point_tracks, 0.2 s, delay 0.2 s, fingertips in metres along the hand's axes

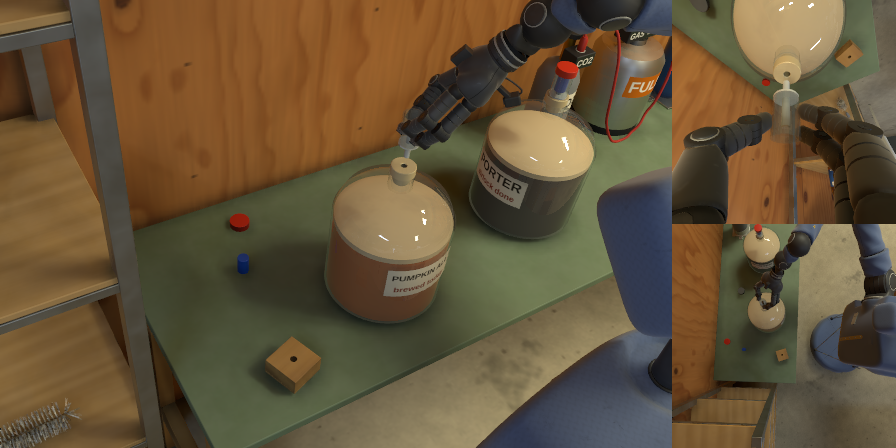R 131 -168 1233, -66 47 59, -16 68 -72, 27, tips 0 -25 176, 15 25 178, -15 25 178. Camera 1844, 9 -70 -71
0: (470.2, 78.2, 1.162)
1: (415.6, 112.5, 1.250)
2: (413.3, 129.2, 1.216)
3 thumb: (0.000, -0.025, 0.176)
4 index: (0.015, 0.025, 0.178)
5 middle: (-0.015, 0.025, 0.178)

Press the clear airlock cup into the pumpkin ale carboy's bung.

0: (468.4, 89.0, 1.176)
1: (413.4, 124.3, 1.258)
2: (411.8, 135.8, 1.234)
3 thumb: (0.000, -0.011, 0.171)
4 index: (0.015, 0.015, 0.175)
5 middle: (-0.015, 0.015, 0.174)
